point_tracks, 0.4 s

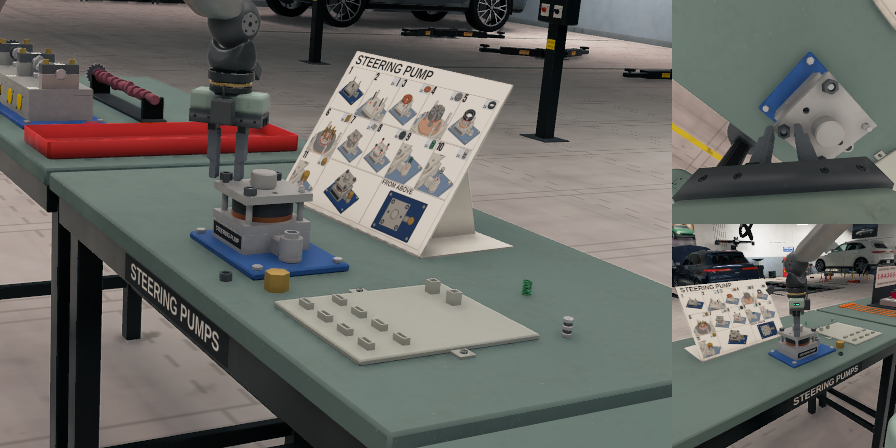R -166 -81 1658, -8 96 25, 98 12 -18, 28. Base. Camera 460, 7 -96 -25
0: (229.6, 90.7, 1.628)
1: (210.5, 167.9, 1.662)
2: (240.7, 171.4, 1.654)
base: (0.000, 0.000, 0.000)

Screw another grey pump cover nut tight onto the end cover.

0: (229.6, 90.6, 1.628)
1: (212.6, 170.8, 1.642)
2: (238.0, 168.3, 1.674)
